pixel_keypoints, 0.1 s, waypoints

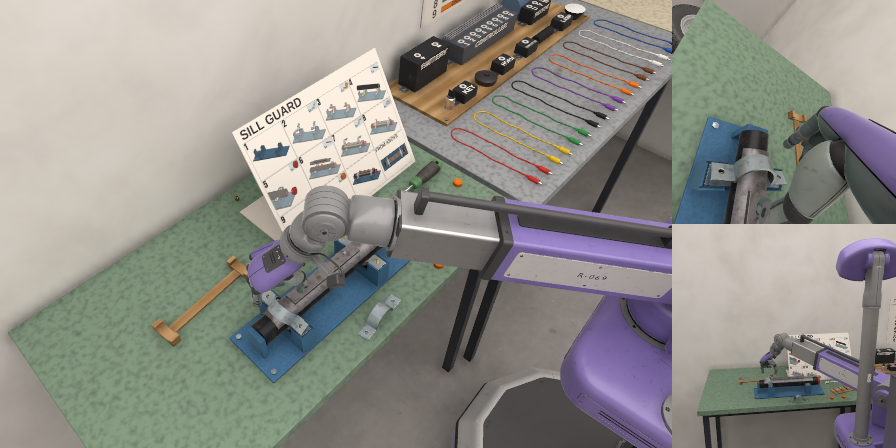R -103 127 951, 7 48 87, -95 30 -9, 39, tips 15 7 122, 15 87 122, 6 36 87, -9 31 78, -18 32 70. Base. Camera 929, -2 -66 -75

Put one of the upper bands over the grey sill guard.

R426573497456604497426611504i500500500m500500499r500500499l500500501 B500500500
